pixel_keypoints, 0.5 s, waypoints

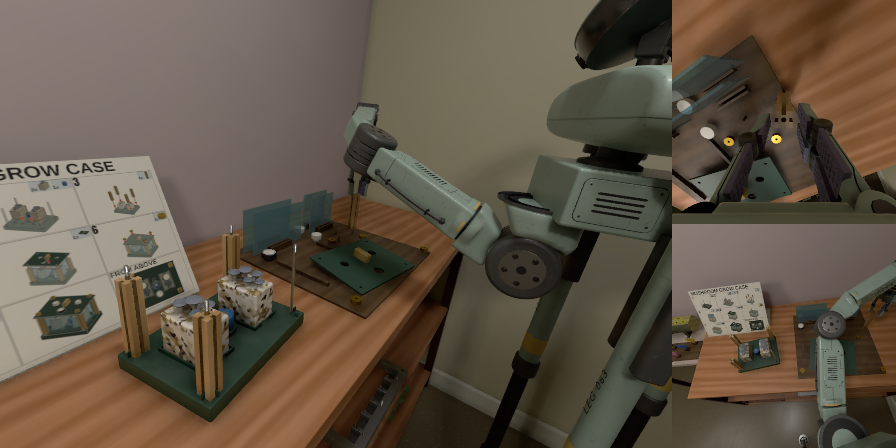R 72 -118 1076, -11 93 34, 89 -6 45, 33. Base. Camera 395, 11 -93 -34

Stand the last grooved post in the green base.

R521428524 B500500500
